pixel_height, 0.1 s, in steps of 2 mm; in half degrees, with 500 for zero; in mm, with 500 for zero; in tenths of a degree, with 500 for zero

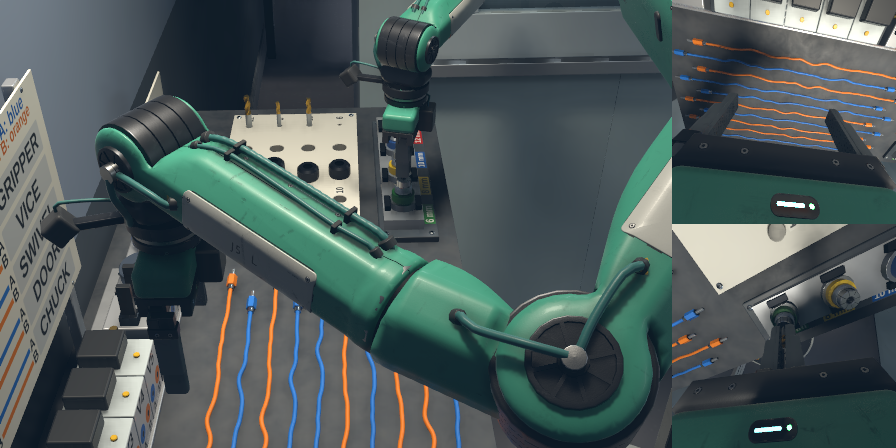R 90 712 1134, 0 100 0, 26 0 97, 5. L -157 559 595, 0 100 0, 1 0 100, 110. Base. Camera 1676, -1 59 81, 100 2 0

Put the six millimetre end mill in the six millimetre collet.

R402169479500500500495 L186334559 B500500500
